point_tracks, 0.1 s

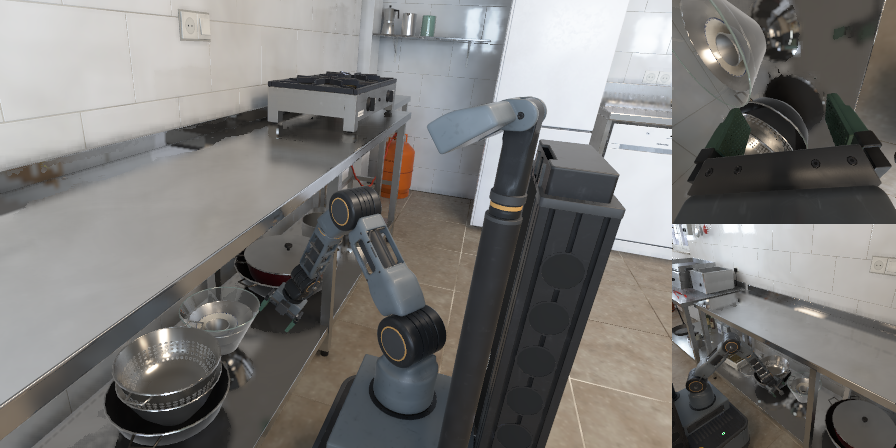R -185 287 1374, -52 70 49, 78 62 -5, 94. Camera 1031, 6 -92 -39
0: (294.2, 290.7, 1.315)
1: (261.9, 303.2, 1.376)
2: (290.2, 326.0, 1.371)

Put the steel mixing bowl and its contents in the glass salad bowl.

done
